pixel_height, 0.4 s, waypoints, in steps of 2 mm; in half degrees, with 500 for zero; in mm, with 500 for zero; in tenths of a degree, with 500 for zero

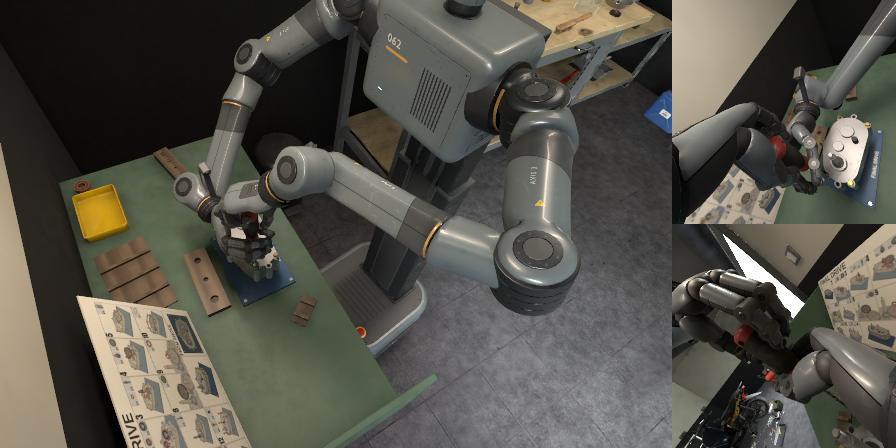R -73 723 456, 99 -2 -14, -14 0 -99, 4, tips 17 36 123, 24 57 124, 6 57 125, -14 57 121. L -104 669 460, 0 100 -1, 99 0 -15, 43, tips 17 -18 123, 26 -77 125, 6 -77 124, -13 -41 66. Base. Camera 1807, 8 82 57, 99 -10 0

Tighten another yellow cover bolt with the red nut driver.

R265237542500500500501t500500500i500500500m500500500r500500500 L249220568500500500499t500500500i500500500m500500500r500500500 B500500500
